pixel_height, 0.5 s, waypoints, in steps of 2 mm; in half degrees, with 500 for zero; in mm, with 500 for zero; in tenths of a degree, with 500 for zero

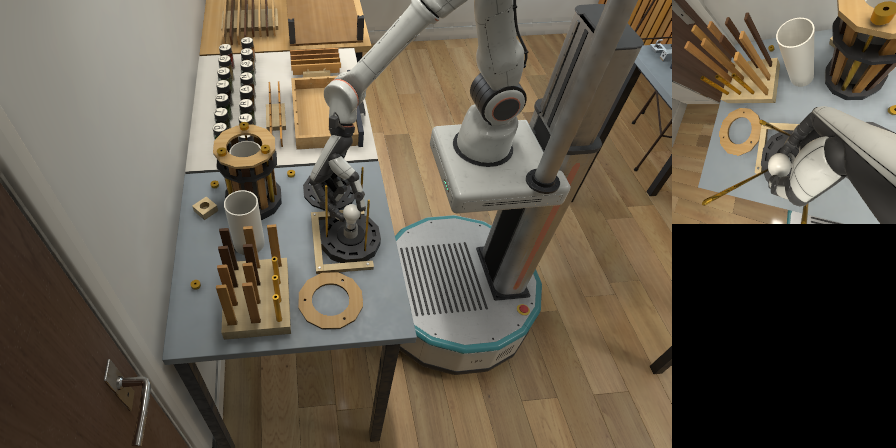R 37 1008 878, 49 61 -62, -78 62 -1, 24, tips 21 34 177, 21 97 178, 9 64 89, -14 61 79, -31 59 72. Base. Camera 1950, 0 77 64, 100 0 0

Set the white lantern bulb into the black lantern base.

R348213464500500500485t500512498i502487497m500499501r500500500l501500500 B500500500
